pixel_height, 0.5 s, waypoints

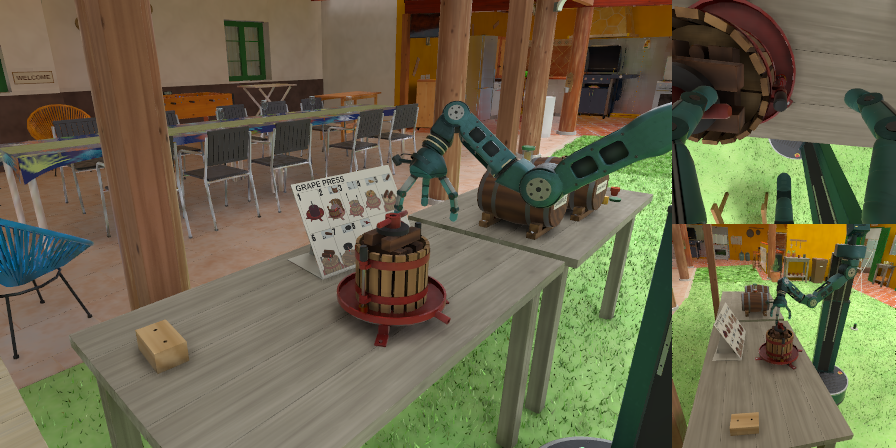R 226 366 1117, -1 100 0, 93 0 37, 138, tips 0 -81 151, 66 38 152, -65 38 152. Base. Camera 619, 0 34 94, 100 1 0

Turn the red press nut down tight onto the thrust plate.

R432210254499497500485t500516503i500500500m500500500 B500500500
